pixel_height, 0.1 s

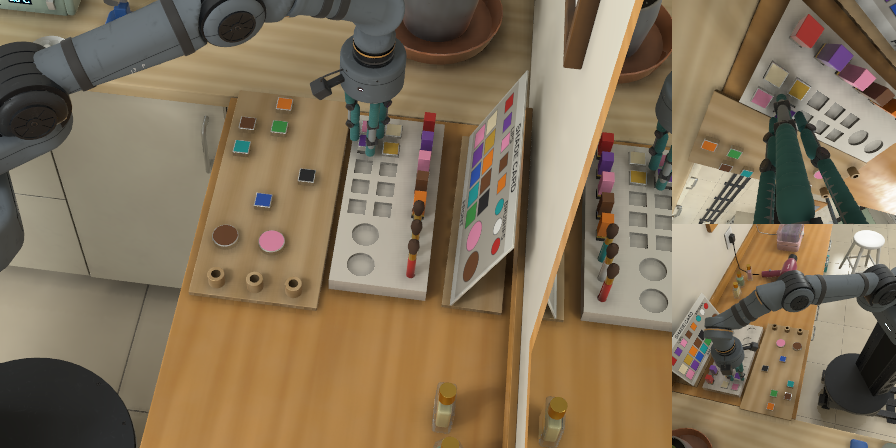R 69 1423 1181, 0 100 0, 92 0 -39, 31. Base. Camera 1477, 1 82 58, 100 -1 0

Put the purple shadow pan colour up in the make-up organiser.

R367137052500499500494 B500500500
